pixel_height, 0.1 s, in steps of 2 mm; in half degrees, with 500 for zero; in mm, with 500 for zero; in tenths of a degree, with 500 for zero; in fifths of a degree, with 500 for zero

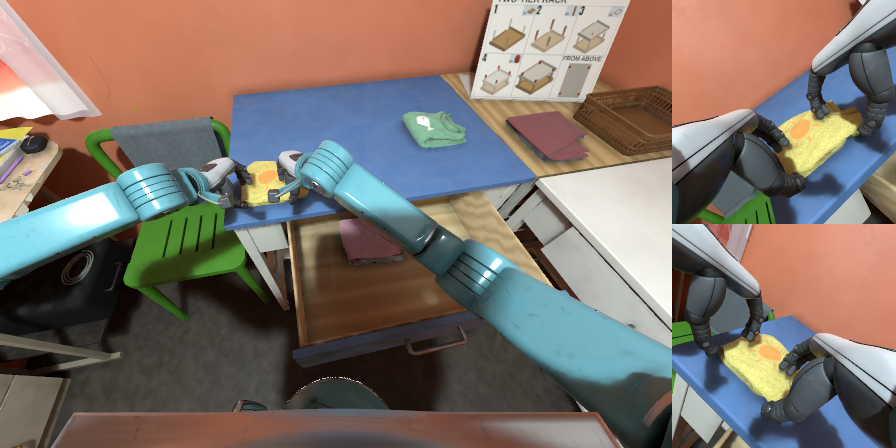R -115 426 405, -27 95 12, -35 -22 91, 53, tips 15 12 125, 21 80 125, 4 81 125. L -216 426 389, 21 95 22, 4 22 -97, 49, tips 15 -16 124, 21 -79 125, 4 -80 125. Base. Head 0 55. Camera 1253, 0 82 57, 100 0 0

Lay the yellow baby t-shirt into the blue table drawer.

R286187413500500500492t500503500i500495500m500495500 L244192413500500500493t500497500i500505500m500505500 E500500
